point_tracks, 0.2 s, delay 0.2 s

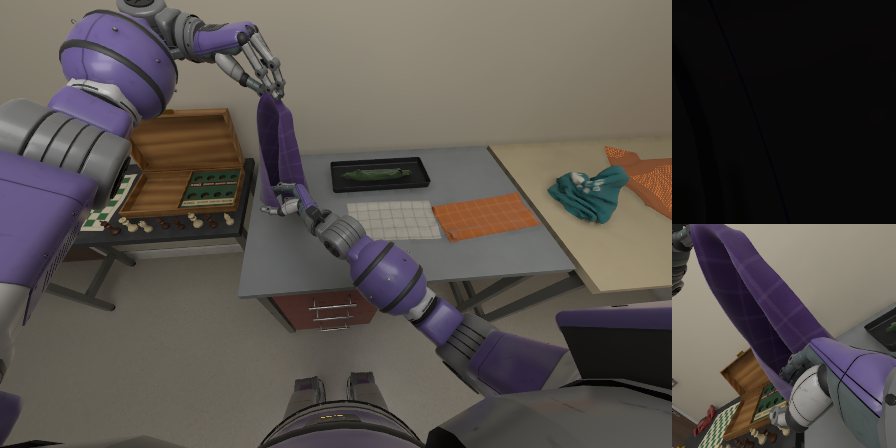R -165 -55 547, -96 6 26, 10 -81 57, 26, tips 15 26 124, 24 67 125, 6 67 125, -10 40 66. L -110 -235 401, 64 56 52, -73 23 65, 0, tips 16 -39 125, 22 -49 125, 6 -48 125, -11 -43 56. Base. Head -5 55. Camera 1425, 0 -58 -82
0: (313.4, 195.9, 0.515)
1: (264.7, 208.0, 0.533)
2: (269.9, 193.6, 0.560)
3: (0.015, 0.026, 0.124)
4: (0.024, 0.067, 0.125)
5: (0.006, 0.067, 0.125)
6: (-0.010, 0.040, 0.066)
10: (211.5, 22.5, 0.338)
11: (270.8, 94.9, 0.407)
12: (276.9, 88.0, 0.394)
13: (0.016, -0.039, 0.125)
14: (0.022, -0.049, 0.125)
15: (0.006, -0.048, 0.125)
16: (-0.011, -0.043, 0.056)
base: (0.000, 0.000, 0.000)
head: (-0.086, 0.958)

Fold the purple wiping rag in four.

0: (314.6, 203.0, 0.535)
1: (266.5, 213.2, 0.549)
2: (271.5, 199.0, 0.576)
4: (0.023, 0.068, 0.125)
5: (0.006, 0.068, 0.125)
6: (-0.010, 0.040, 0.065)
10: (211.4, 22.5, 0.338)
11: (270.7, 94.8, 0.407)
12: (276.9, 88.0, 0.394)
13: (0.018, -0.069, 0.110)
14: (0.019, -0.034, 0.119)
15: (0.005, -0.034, 0.117)
